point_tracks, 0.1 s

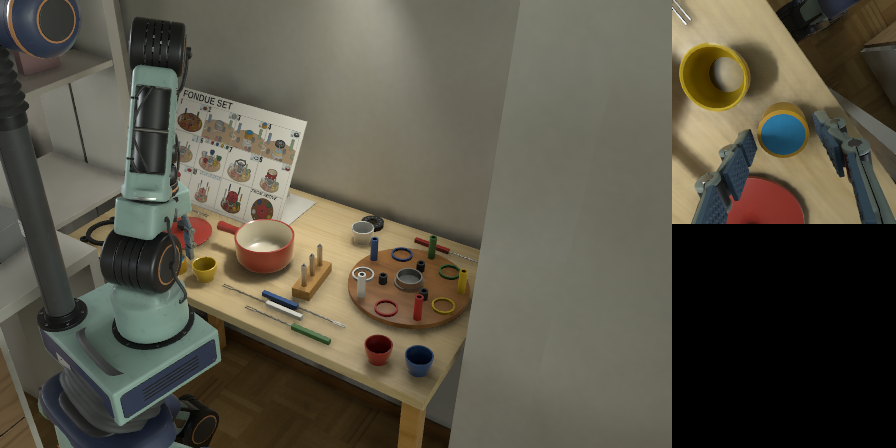R -384 76 1601, -1 83 56, -80 33 -50, 65. Base. Camera 997, 1 -83 -56
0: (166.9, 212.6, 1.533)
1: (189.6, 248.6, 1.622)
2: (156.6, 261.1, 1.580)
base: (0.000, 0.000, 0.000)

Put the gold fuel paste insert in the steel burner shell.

0: (166.8, 212.5, 1.533)
1: (185.4, 250.2, 1.616)
2: (161.1, 259.4, 1.585)
